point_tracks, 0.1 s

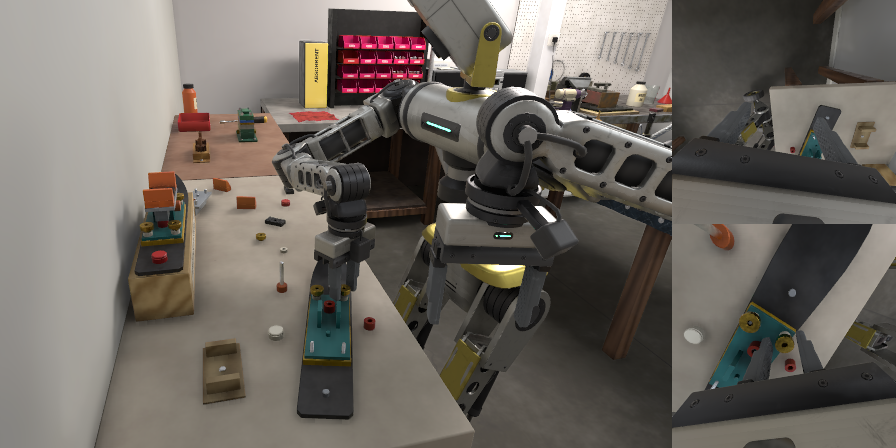R 14 120 846, -3 90 43, 69 -29 66, 34. L 158 98 506, -3 91 42, -100 -3 -1, 88. Base. Camera 514, 3 -91 -42
0: (345.1, 229.4, 0.795)
1: (332.4, 292.9, 0.829)
2: (352.0, 281.9, 0.864)
10: (496.9, 212.0, 0.455)
11: (428.9, 309.4, 0.505)
12: (525.8, 312.4, 0.506)
base: (0.000, 0.000, 0.000)

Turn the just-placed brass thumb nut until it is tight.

0: (345.2, 229.2, 0.795)
1: (331.9, 293.5, 0.826)
2: (352.7, 281.1, 0.866)
10: (496.9, 211.8, 0.455)
11: (428.8, 309.3, 0.505)
12: (525.7, 312.3, 0.506)
